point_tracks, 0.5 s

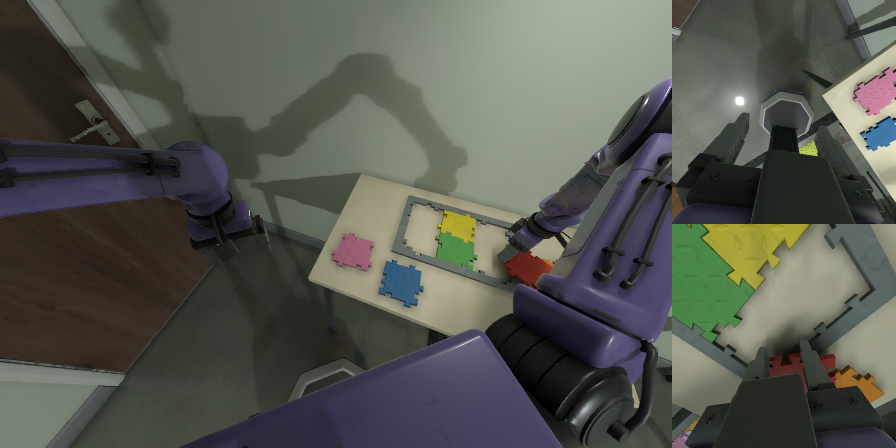R 525 86 681, -1 60 80, 84 -42 33, 45. L -200 58 474, 0 61 79, 95 -25 19, 94. Base. Camera 638, 0 -61 -79
0: (536.9, 228.7, 0.584)
1: (501.5, 256.5, 0.670)
2: (514.1, 246.6, 0.691)
10: (216.8, 214.2, 0.379)
11: (267.7, 243.4, 0.485)
12: (212.1, 258.1, 0.463)
base: (0.000, 0.000, 0.000)

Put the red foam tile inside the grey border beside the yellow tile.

0: (496.0, 200.7, 0.650)
1: (473.6, 231.3, 0.731)
2: (474.4, 219.3, 0.762)
10: (216.7, 214.2, 0.379)
11: (267.6, 243.4, 0.485)
12: (212.0, 258.1, 0.463)
